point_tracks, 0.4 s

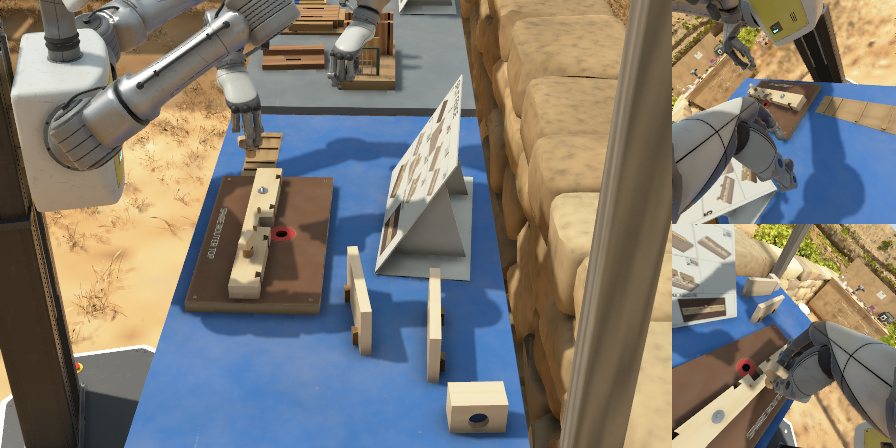R -179 -178 1978, 1 85 53, 32 50 -81, 13, tips 16 36 134, 25 65 135, 7 64 136, -11 47 60. L 22 -335 2274, 1 84 54, 55 -45 70, 19, tips 16 -25 122, 17 -76 124, 7 -47 80, -11 -44 71. Camera 1923, -1 -84 -54
0: (245.3, 83.8, 1.914)
1: (246.9, 134.0, 1.991)
2: (250.8, 140.8, 1.965)
3: (0.016, 0.036, 0.134)
4: (0.025, 0.065, 0.135)
5: (0.007, 0.064, 0.136)
6: (-0.011, 0.047, 0.060)
10: (344.0, 34.7, 2.209)
11: (348.6, 79.6, 2.288)
12: (339.7, 85.4, 2.260)
13: (0.016, -0.025, 0.122)
14: (0.017, -0.076, 0.124)
15: (0.007, -0.047, 0.080)
16: (-0.011, -0.044, 0.071)

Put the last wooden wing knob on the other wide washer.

0: (253.4, 77.5, 1.970)
1: (254.4, 127.8, 2.041)
2: (259.2, 131.3, 2.027)
3: (0.015, 0.055, 0.127)
4: (0.024, 0.057, 0.132)
5: (0.006, 0.054, 0.131)
6: (-0.011, 0.046, 0.061)
10: (344.0, 34.8, 2.209)
11: (348.5, 79.6, 2.288)
12: (339.6, 85.4, 2.260)
13: (0.016, -0.026, 0.122)
15: (0.007, -0.047, 0.079)
